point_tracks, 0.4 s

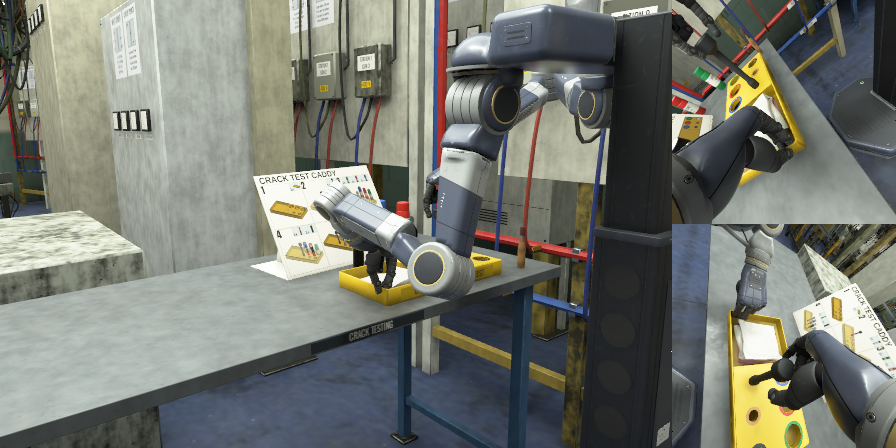R 264 -29 1329, 3 98 20, -100 3 2, 34, tips 15 13 124, 15 81 126, 6 43 74, -10 40 66, -21 39 60. L 102 144 1219, 2 98 19, -81 13 -57, 0, tips 15 -40 124, 24 -52 126, 7 -53 125, -10 -43 56, -22 -42 51. Base. Camera 420, -2 -98 -20
0: (442.4, 162.7, 1.305)
1: (452.7, 211.0, 1.329)
2: (431.0, 211.6, 1.329)
3: (0.015, 0.013, 0.124)
4: (0.015, 0.081, 0.126)
5: (0.006, 0.043, 0.074)
6: (-0.010, 0.040, 0.066)
7: (-0.021, 0.039, 0.060)
10: (379.8, 234.9, 1.197)
11: (376.8, 287.5, 1.214)
12: (383.6, 285.8, 1.225)
13: (0.015, -0.040, 0.124)
14: (0.024, -0.052, 0.126)
15: (0.007, -0.053, 0.125)
16: (-0.010, -0.043, 0.056)
17: (-0.022, -0.042, 0.051)
base: (0.000, 0.000, 0.000)

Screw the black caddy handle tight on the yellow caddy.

0: (442.3, 162.1, 1.306)
1: (450.3, 209.9, 1.339)
2: (432.0, 211.7, 1.319)
7: (-0.021, 0.039, 0.059)
10: (379.2, 235.0, 1.196)
11: (376.1, 287.6, 1.213)
12: (382.9, 285.9, 1.224)
13: (0.021, -0.074, 0.105)
14: (0.018, -0.030, 0.114)
15: (0.004, -0.032, 0.112)
16: (-0.011, -0.043, 0.056)
